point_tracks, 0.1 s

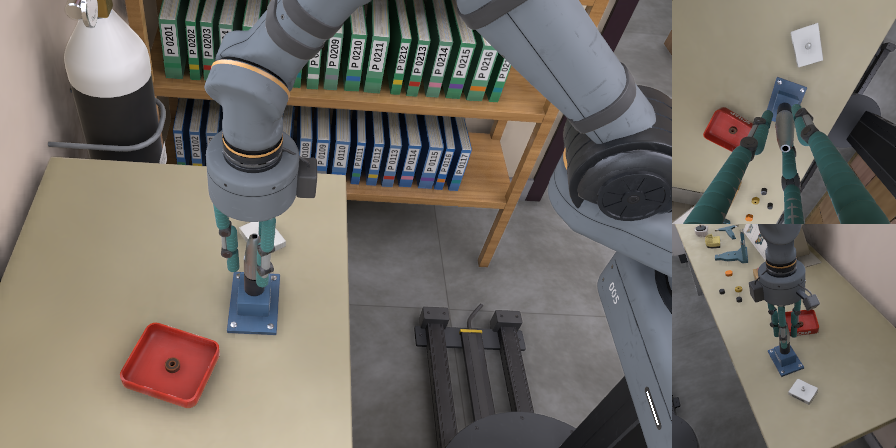R -108 50 848, -9 65 76, 47 -64 61, 36. Camera 781, 10 -65 -76
0: (252.0, 199.5, 0.757)
1: (240.3, 276.2, 0.831)
2: (263.6, 247.2, 0.864)

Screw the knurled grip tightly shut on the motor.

0: (252.1, 199.5, 0.757)
1: (248.1, 266.6, 0.842)
2: (256.4, 256.2, 0.854)
